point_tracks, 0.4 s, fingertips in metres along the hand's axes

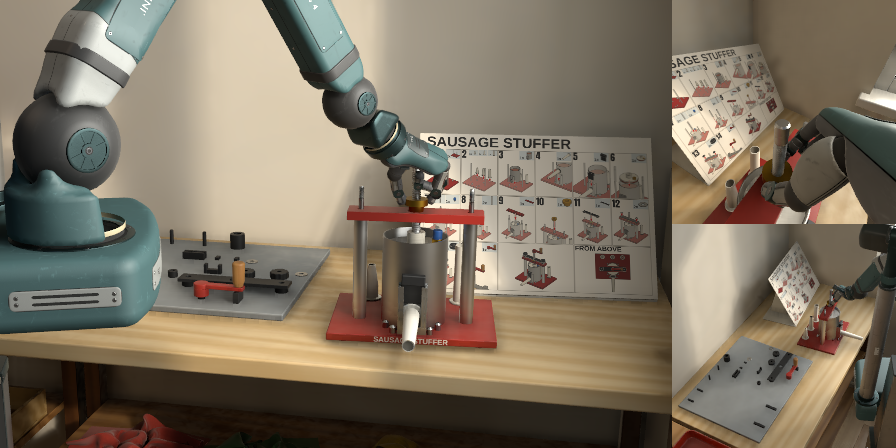R 125 -42 1464, -3 67 74, 100 -1 5, 17, tips 14 24 124, 15 68 125, 6 45 63. Base. Camera 1391, 1 -97 -25
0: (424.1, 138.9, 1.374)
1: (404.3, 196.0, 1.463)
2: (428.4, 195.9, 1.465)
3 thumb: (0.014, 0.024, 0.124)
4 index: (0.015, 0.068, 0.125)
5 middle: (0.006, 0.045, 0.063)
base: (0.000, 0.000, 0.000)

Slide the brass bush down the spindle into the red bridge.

0: (424.4, 132.8, 1.372)
1: (409.5, 190.5, 1.460)
2: (424.1, 190.4, 1.461)
3 thumb: (0.016, 0.042, 0.120)
4 index: (0.018, 0.050, 0.119)
